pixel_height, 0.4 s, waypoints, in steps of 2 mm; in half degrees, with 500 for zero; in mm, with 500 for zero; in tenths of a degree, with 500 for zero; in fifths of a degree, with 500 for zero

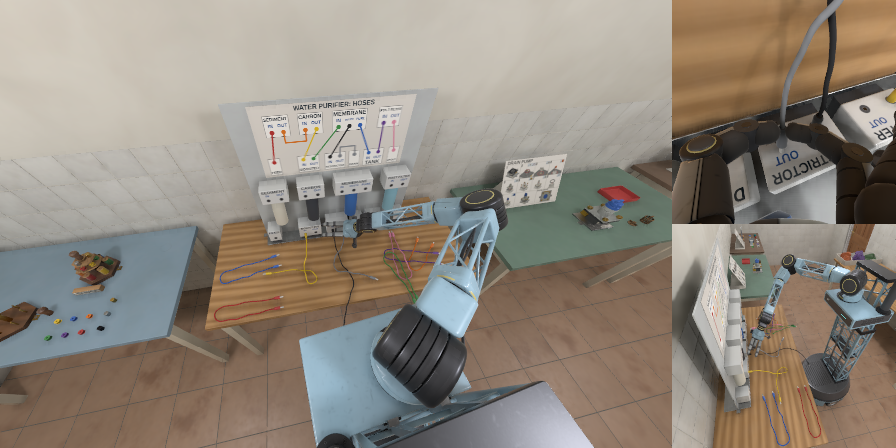R 42 1027 793, -39 82 42, -92 -37 -12, 5, tips 0 -17 158, 30 126 155, 0 12 161, -30 126 156. Base. Head -16 50. Camera 1894, 0 77 64, 100 0 0

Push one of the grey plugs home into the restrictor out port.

R343233433494497503495t500517489i500500500m500472479r500500500 B500500500
